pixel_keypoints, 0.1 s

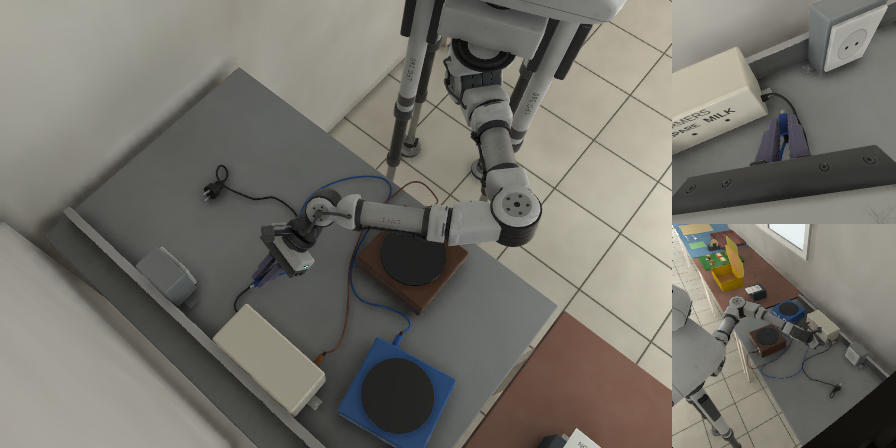R -160 117 1238, -61 67 42, -59 -74 32, 12. Base. Camera 1247, -1 -40 -92

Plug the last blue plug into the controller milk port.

R476540490449605489443596486
